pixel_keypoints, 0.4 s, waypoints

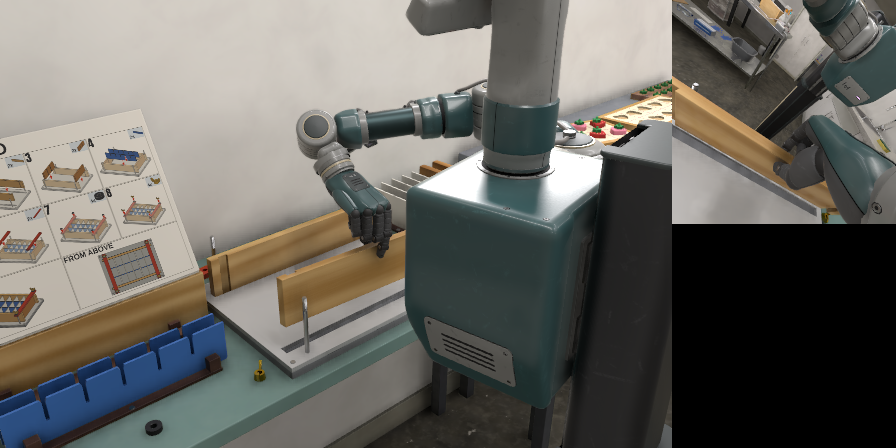R 67 42 1173, 12 95 29, 62 16 -77, 2, tips 15 35 124, 16 59 125, 7 45 63, -10 42 56, -22 42 51. Base. Camera 660, -3 -90 -43

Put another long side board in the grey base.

R531451508534550506541552509t505538478i509460475m500499500r500500500l500500500 B500500500
